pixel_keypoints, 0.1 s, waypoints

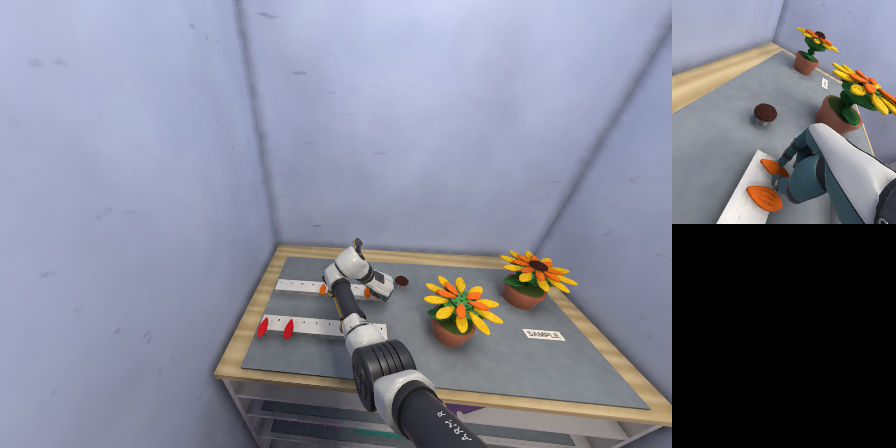R 153 247 802, 1 72 69, 100 5 -7, 6, tips 15 31 124, 16 60 125, 7 44 71, -10 40 62, -21 39 56. Base. Head -10 31. Camera 678, 0 -85 -53

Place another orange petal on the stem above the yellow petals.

R547566485540596486544596487t501508498i501493498m500500495r500501497l500501498 B500500500 E504500
